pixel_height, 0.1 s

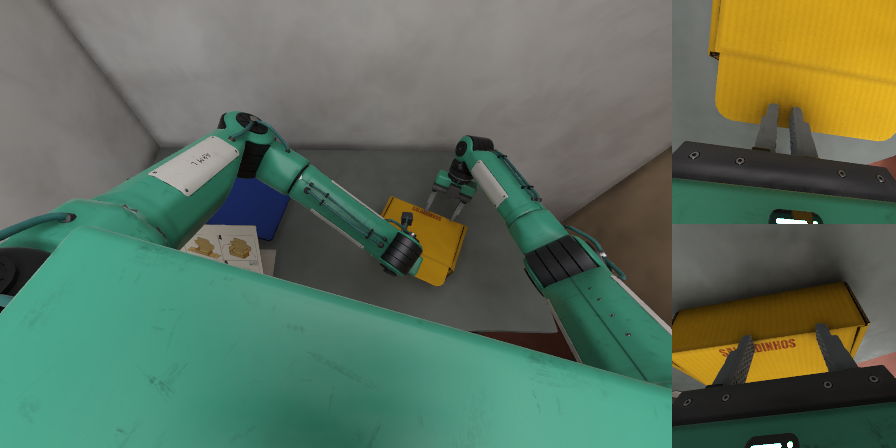R 325 725 451, -19 92 -35, 89 1 -46, 70. L 162 708 284, 16 94 31, 89 0 -47, 14. Base. Camera 817, 0 87 49, 100 0 0

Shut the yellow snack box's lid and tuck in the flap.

R438213082500500500500 L392263087500500500500 B500500500
